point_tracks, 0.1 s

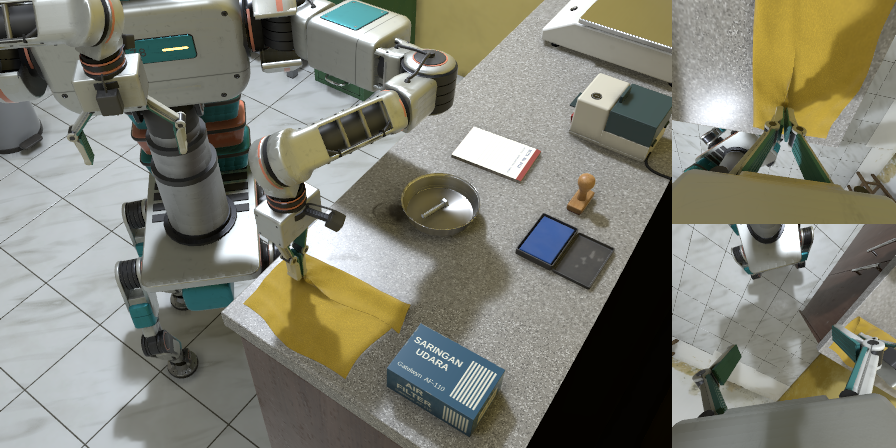R -335 -116 1159, 5 67 74, 99 -13 5, 144. L -69 79 1220, 5 66 75, -62 61 -50, 2. Camera 993, -5 -67 -74
0: (116.0, 97.1, 1.070)
1: (87.3, 160.1, 1.156)
2: (184.9, 148.4, 1.163)
10: (289.4, 222.6, 1.130)
11: (291.9, 271.4, 1.215)
12: (299.9, 263.5, 1.225)

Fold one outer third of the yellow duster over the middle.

0: (116.0, 97.2, 1.070)
1: (87.3, 160.2, 1.156)
2: (184.9, 148.5, 1.163)
10: (285.5, 219.8, 1.138)
11: (288.4, 268.1, 1.222)
12: (296.1, 261.1, 1.232)
